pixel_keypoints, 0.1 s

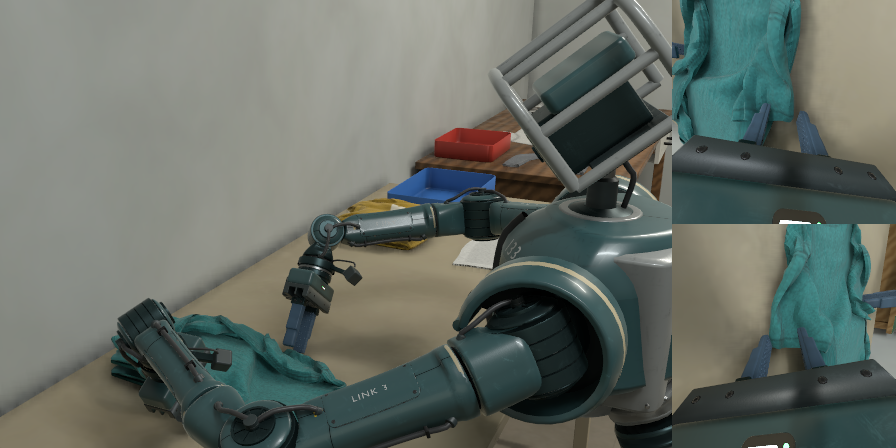R -72 209 1479, -26 92 -30, -33 -37 -87, 37. L -208 280 1265, 22 68 70, -37 72 -59, 38. Base. Camera 676, 0 -95 -30

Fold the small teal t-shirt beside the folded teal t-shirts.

R476581500464681498453671502 L334708500354797502370754498
